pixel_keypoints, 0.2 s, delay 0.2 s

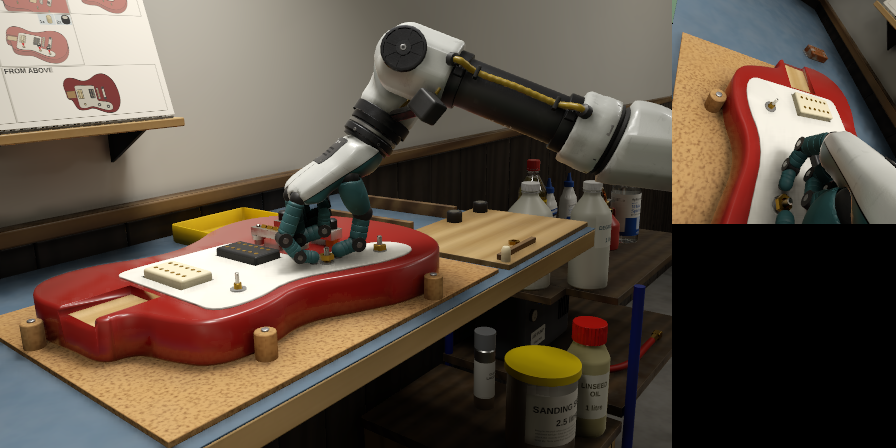R -11 43 693, 4 97 24, -97 9 -21, 7, tips 14 32 106, 23 63 108, 7 45 66, -10 41 60, -21 40 54. Base. Camera 258, -4 -97 -24

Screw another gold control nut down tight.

R484394500498555499480558501t497507499i503491498m500500503r500500501l500500501 B500500500
